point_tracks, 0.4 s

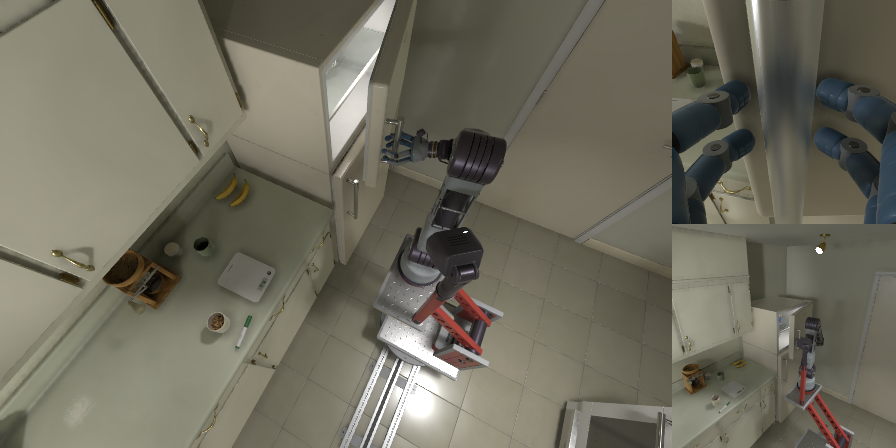R 193 -283 1149, -93 -11 34, 27 -86 43, 42, tips 18 -29 147, 18 29 146, -18 29 146, -18 -29 146. Base. Camera 2251, -4 -46 -88
0: (419.6, 148.3, 1.108)
1: (385.0, 153.6, 1.135)
2: (388.2, 141.1, 1.162)
3: (0.018, -0.029, 0.147)
4: (0.018, 0.029, 0.146)
5: (-0.018, 0.029, 0.146)
6: (-0.018, -0.029, 0.146)
base: (0.000, 0.000, 0.000)

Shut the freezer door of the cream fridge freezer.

0: (391.7, 144.5, 1.120)
1: (358.1, 148.9, 1.150)
2: (362.7, 136.7, 1.177)
3: (0.018, -0.029, 0.146)
4: (0.018, 0.029, 0.147)
6: (-0.018, -0.029, 0.147)
